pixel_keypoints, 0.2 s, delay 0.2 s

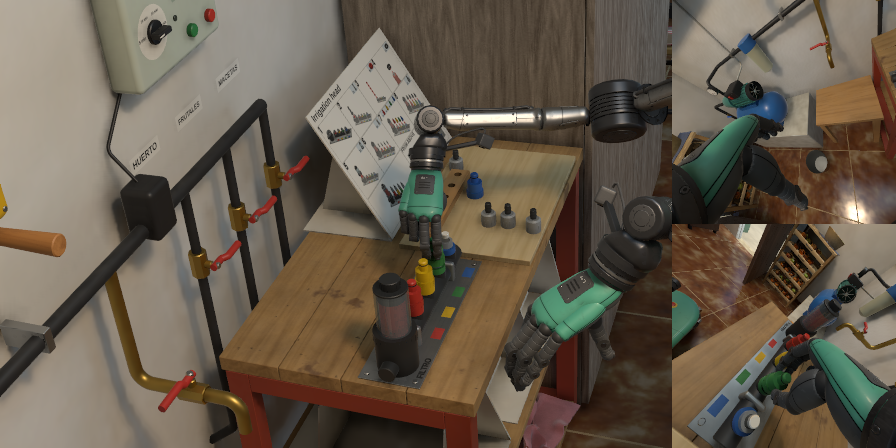R 175 39 1965, 9 84 54, -20 54 -82, 25, tips 15 26 125, 24 67 126, 6 66 126, -10 40 66, -22 39 60. L 276 167 1345, 12 84 54, 98 -18 7, 96, tips 15 12 123, 21 -106 124, 4 -106 125, -13 -107 122, -28 -104 102. Base. Camera 1970, -11 -83 -54

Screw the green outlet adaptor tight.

R593445500602526494591535506t502518495i499489497m500493497r500500497l501500497 L722583500 B500500500
